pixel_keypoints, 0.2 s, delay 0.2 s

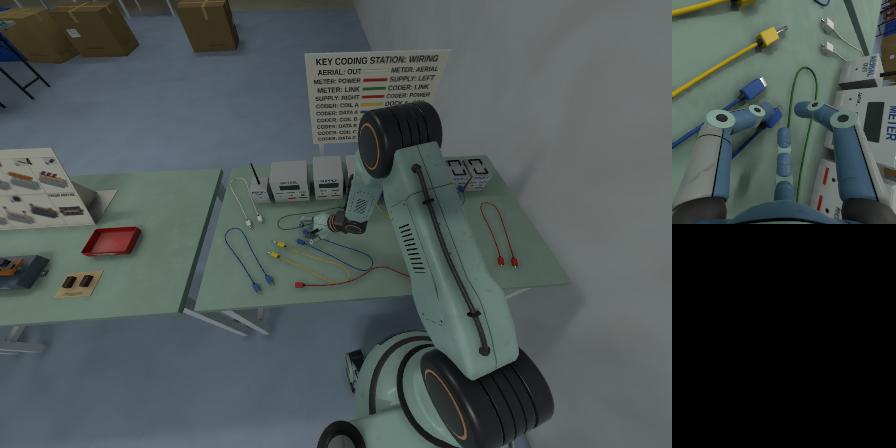R -112 20 857, -69 14 71, 1 -98 20, 30, tips 0 -23 146, 20 11 147, -20 12 146. Base. Head -11 56. Camera 767, 0 -55 -83

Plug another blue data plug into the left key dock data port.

R491500511470518508470495511t500500499i499500500m500501500 B500500500
